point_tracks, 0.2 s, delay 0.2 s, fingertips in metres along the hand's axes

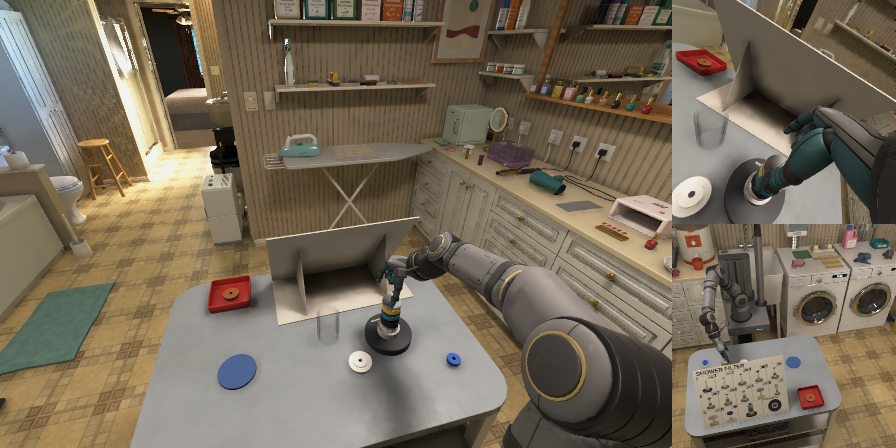R 120 160 725, -30 85 43, -25 -50 83, 48, tips 13 -2 104, 13 81 105, 5 36 62. Base. Camera 1537, 0 -86 -51
0: (404.4, 248.7, 0.673)
1: (390.3, 299.3, 0.697)
2: (379.5, 280.0, 0.753)
3 thumb: (0.013, -0.002, 0.104)
4 index: (0.013, 0.081, 0.105)
5 middle: (0.005, 0.036, 0.062)
base: (0.000, 0.000, 0.000)

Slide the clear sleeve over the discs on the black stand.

0: (357.9, 249.6, 0.671)
1: (357.8, 299.9, 0.703)
2: (342.9, 282.3, 0.752)
